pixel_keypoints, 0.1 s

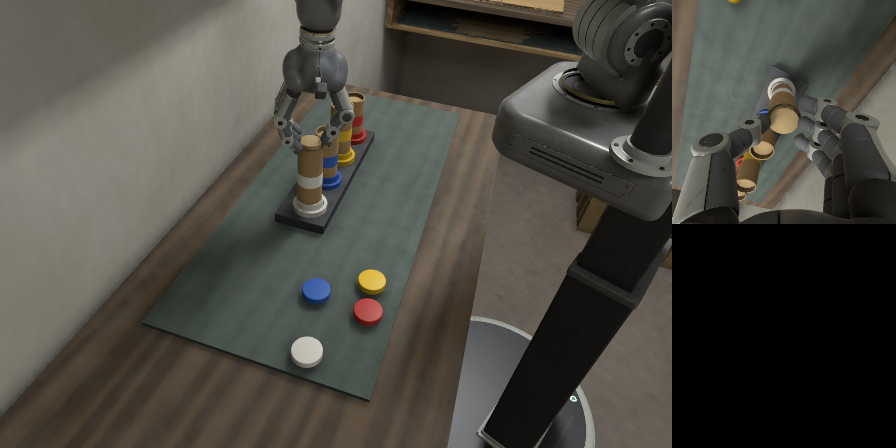R -47 -171 946, -9 74 66, -99 -1 -11, 36, tips 0 -30 175, 30 27 177, 0 29 178, -30 27 177. Base. Camera 720, 5 -74 -67

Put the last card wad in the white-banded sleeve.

R478279501487367500461366501t500499500i500500500m500501500 B500500500
